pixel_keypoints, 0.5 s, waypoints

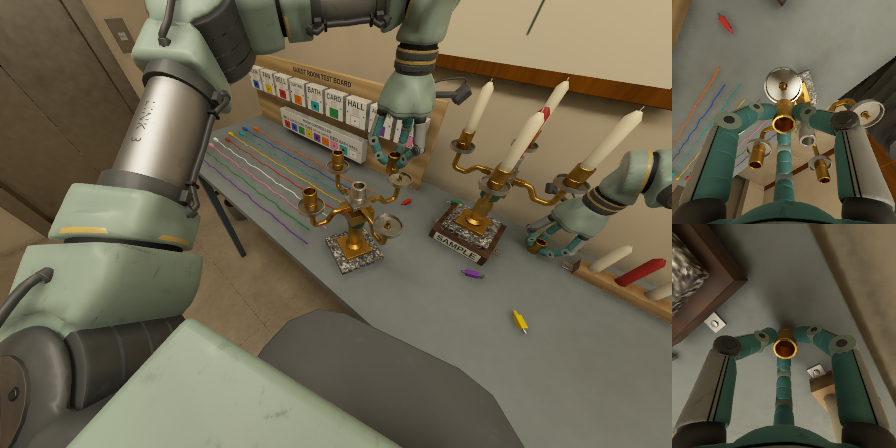R 532 51 588, -10 60 79, 94 32 -13, 25, tips 0 -18 147, 19 11 147, -19 11 147. L 119 -135 453, 0 68 74, 50 63 -59, 21, tips 0 19 146, 16 -9 146, -16 -9 147. Base. Camera 498, 0 -68 -73

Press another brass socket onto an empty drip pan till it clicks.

R745484497696525495706530500t500517492i480489489m520488489 L572301500562403510554395491t500492496i490506495m511506495 B500500500
